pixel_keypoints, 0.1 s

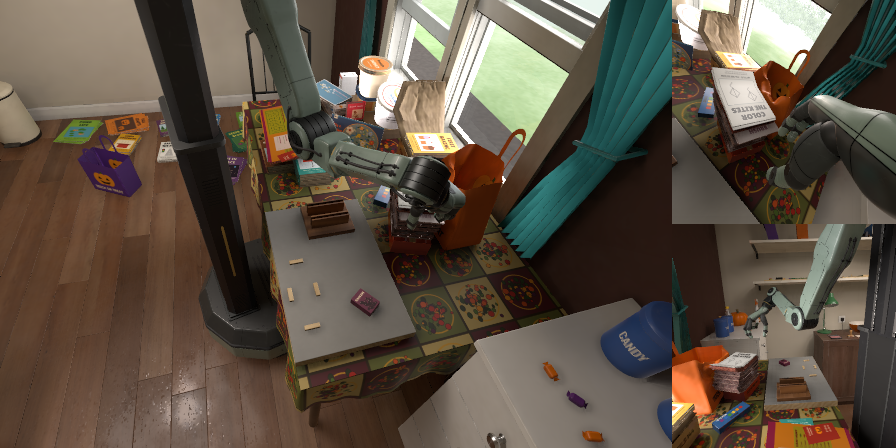R 218 -17 845, -11 54 83, 82 -43 39, 59, tips 20 17 149, 31 95 150, 8 95 150, -13 48 80. Base. Camera 1655, 8 -65 -75

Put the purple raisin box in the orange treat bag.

R587474514560530506582507511t500500500i500500500m500500500r500501500 B500500500
